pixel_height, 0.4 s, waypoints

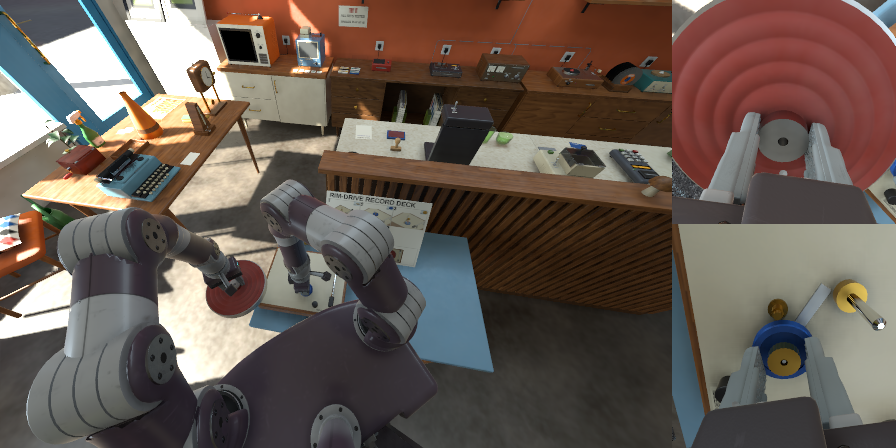R -116 833 303, 0 100 0, -6 0 100, 33. L -344 736 279, 0 100 0, 87 0 49, 38. Base. Camera 928, 0 81 58, 100 0 0

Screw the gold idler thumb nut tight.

R304287095499389500500 L233283194500500500490 B500500500
